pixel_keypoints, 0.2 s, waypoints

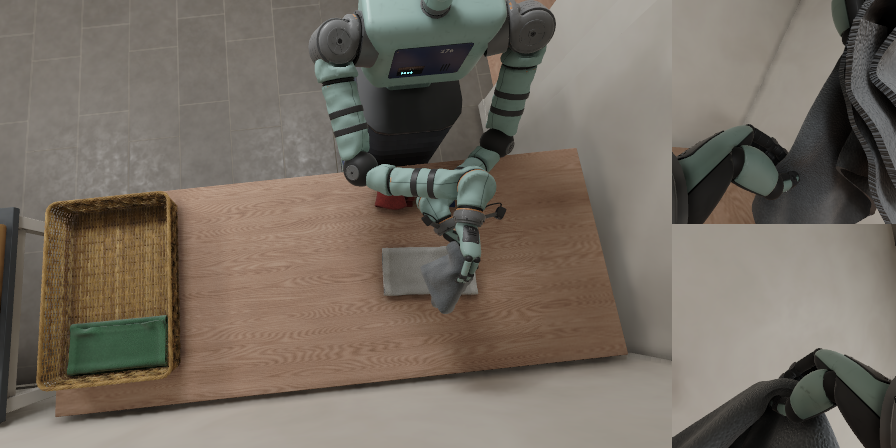R 278 115 810, -14 85 51, -15 50 -86, 5, tips 12 32 103, 17 49 105, 4 50 104. L 323 130 952, -15 99 0, -93 -14 35, 7, tips 14 -32 103, 17 -51 105, 3 -51 104. Base. Camera 1186, -1 -20 -98

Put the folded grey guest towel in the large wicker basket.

R640508501621572497623580504t502512496i499492497m499497499 L631505497619571498626573501t501489496i500509497m500504498 B500500500
